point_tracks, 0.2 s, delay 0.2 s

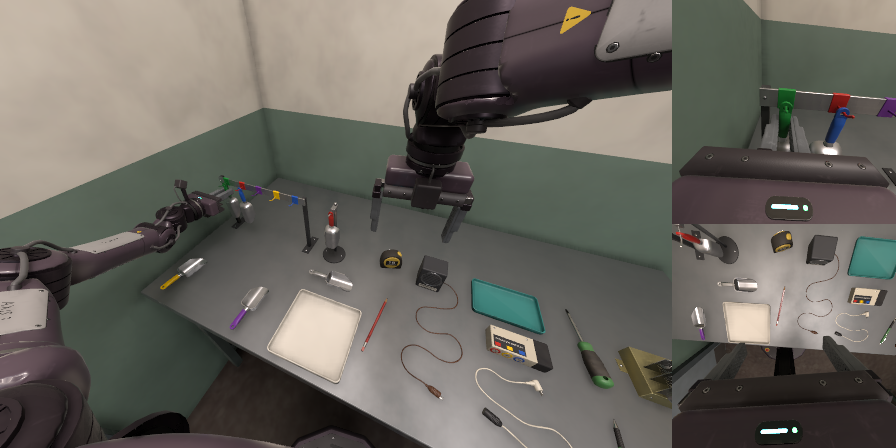R 128 8 388, 0 74 67, 97 16 -17, 110. L -392 -118 808, 39 -51 76, 92 27 -30, 14. Base. Camera 637, 0 -74 -67
0: (428.0, 163.9, 0.308)
1: (371.3, 221.8, 0.399)
2: (448.6, 233.8, 0.377)
10: (197.5, 205.5, 0.716)
11: (229.9, 191.5, 0.803)
12: (222.6, 189.4, 0.813)
base: (0.000, 0.000, 0.000)

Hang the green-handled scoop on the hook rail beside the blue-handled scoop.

0: (428.0, 163.9, 0.308)
1: (371.3, 221.9, 0.399)
2: (448.6, 233.8, 0.377)
10: (197.5, 205.7, 0.717)
11: (232.2, 192.3, 0.800)
12: (220.2, 188.9, 0.816)
